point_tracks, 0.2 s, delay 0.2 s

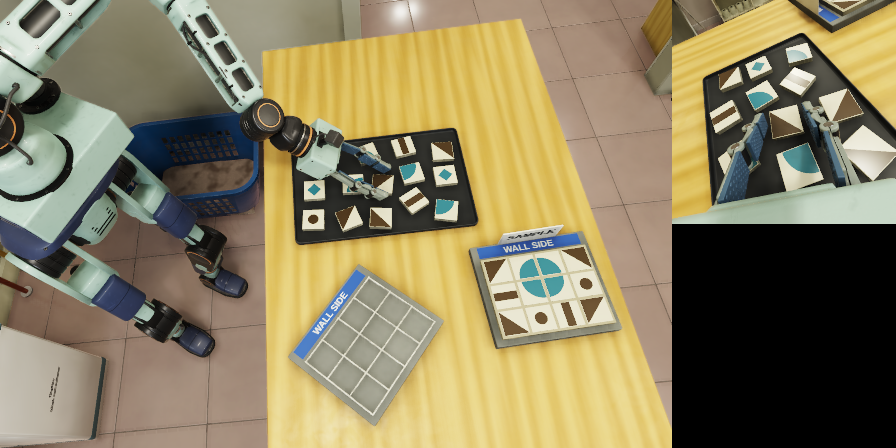R 91 -96 982, 81 34 47, -13 90 -42, 56. Base. Camera 880, -9 -43 -90
0: (331.7, 155.2, 0.926)
1: (379.3, 163.2, 0.998)
2: (376.0, 193.7, 0.967)
base: (0.000, 0.000, 0.000)

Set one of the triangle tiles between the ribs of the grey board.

0: (331.7, 155.1, 0.926)
1: (378.9, 167.6, 0.994)
2: (376.5, 189.1, 0.971)
